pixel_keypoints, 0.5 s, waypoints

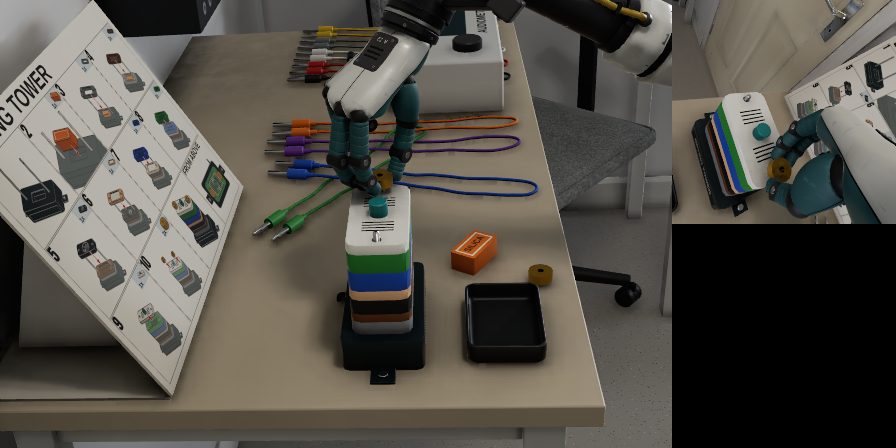R 44 -49 969, 8 86 51, -80 36 -49, 18, tips 16 31 124, 24 63 125, 6 64 125, -10 41 57, -22 41 52. Base. Camera 1441, -8 -87 -50

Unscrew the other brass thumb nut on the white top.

R535252501560411503526436496t500494501i500505500m500505500r500500500l501500500 B500500500
